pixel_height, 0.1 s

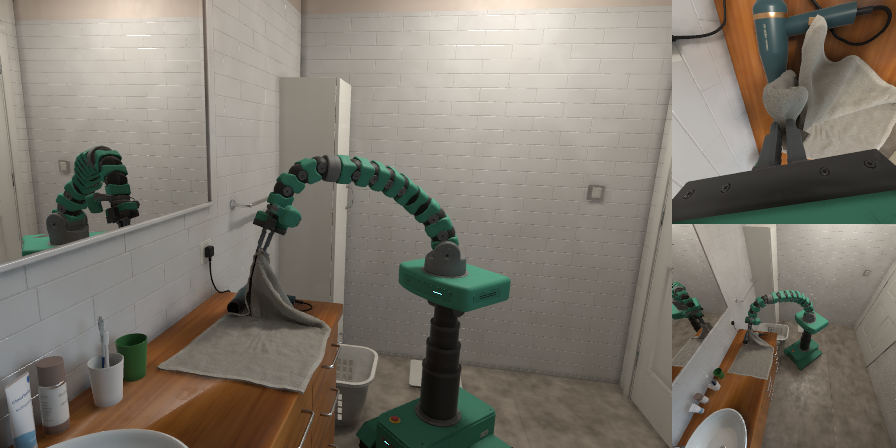R -238 382 1407, -33 93 -17, 94 34 -1, 8. Camera 799, 1 20 98, 100 -3 0

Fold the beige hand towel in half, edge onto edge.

R257250423490515502494
